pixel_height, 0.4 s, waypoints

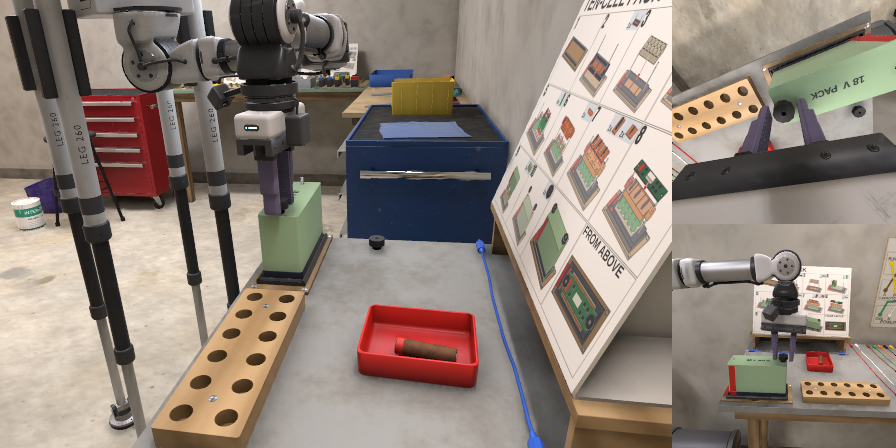R -82 202 596, 1 100 0, 30 0 95, 33. Camera 327, -1 37 93, 100 3 0

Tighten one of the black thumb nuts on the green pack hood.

R278199125499396501500
